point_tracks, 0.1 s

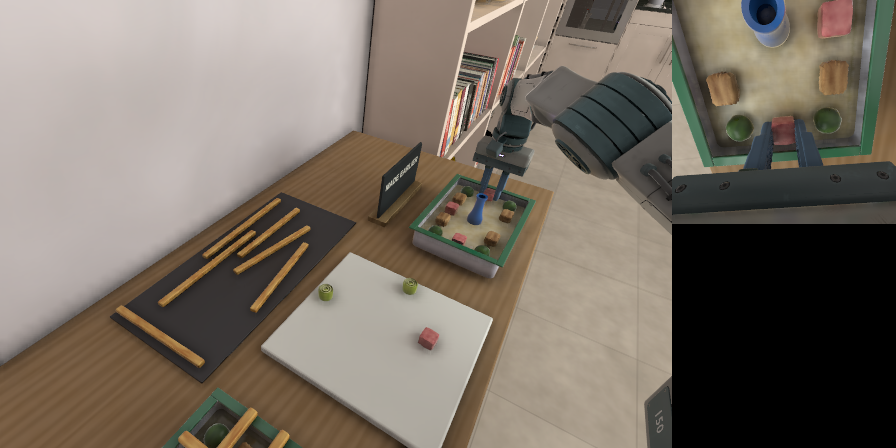R 361 -74 904, -5 79 62, -82 -38 43, 22. Base. Camera 537, 4 -79 -62
0: (505.4, 144.6, 0.831)
1: (498.0, 194.4, 0.895)
2: (480.3, 188.2, 0.913)
base: (0.000, 0.000, 0.000)

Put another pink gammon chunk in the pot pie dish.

0: (504.6, 148.1, 0.835)
1: (496.9, 197.3, 0.901)
2: (480.1, 191.3, 0.918)
